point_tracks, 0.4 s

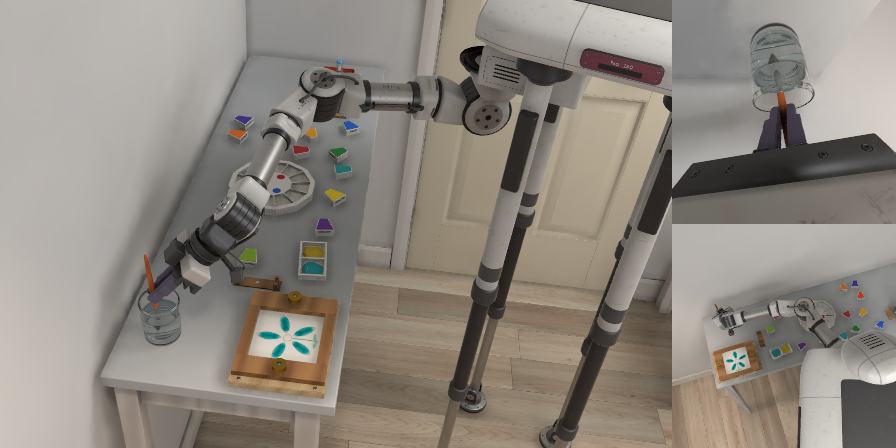R -335 128 1395, -72 63 29, 24 62 -74, 9. Base. Camera 1099, 5 -78 -63
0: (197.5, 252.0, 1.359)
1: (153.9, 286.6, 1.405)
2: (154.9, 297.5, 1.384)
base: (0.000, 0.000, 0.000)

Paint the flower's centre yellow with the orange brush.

0: (205.1, 254.1, 1.355)
1: (161.2, 290.4, 1.398)
2: (162.0, 298.0, 1.383)
